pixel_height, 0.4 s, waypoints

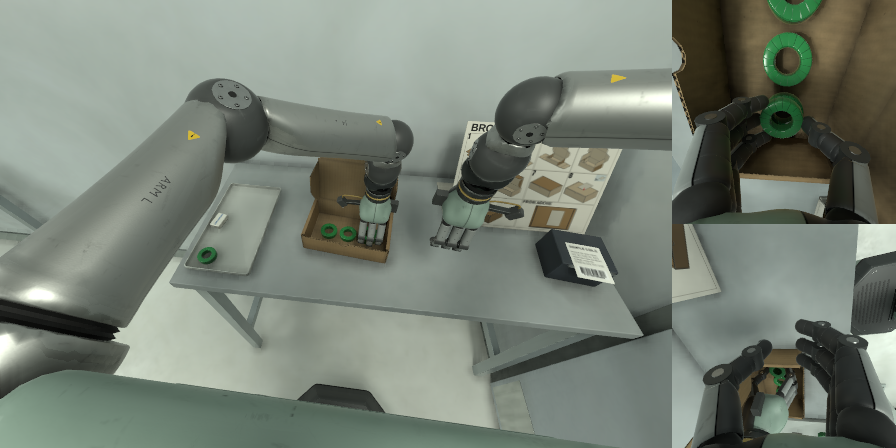R 245 462 346, 3 99 14, -24 14 -96, 27, tips 0 -23 145, 23 22 146, 0 21 146, -23 21 147. L 97 582 437, -1 100 1, 18 0 98, 44, tips 0 29 144, 23 -26 146, 0 -33 147, -23 -21 145. Base. Camera 618, 0 78 62, 100 0 0

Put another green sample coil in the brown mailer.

R444231156500500500501t500500500i500500500m500500500r500500500 L370231035500500500503t500502499i500498500m500498500r500498500 B500500500
